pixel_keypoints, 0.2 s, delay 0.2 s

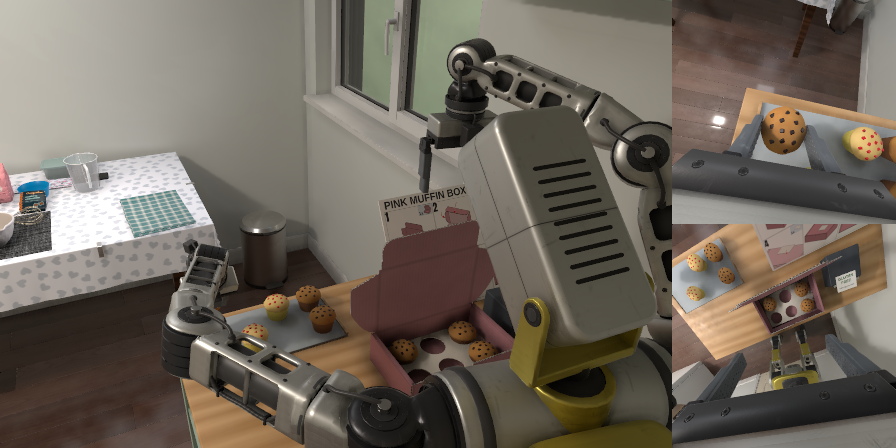R 212 -74 936, 0 88 48, 97 -11 21, 110. L -287 179 1191, -22 51 83, 91 -19 36, 57. Base. Camera 1711, 0 -88 -48

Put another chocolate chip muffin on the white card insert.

R627337500 L405588455417616458385629459 B500500500
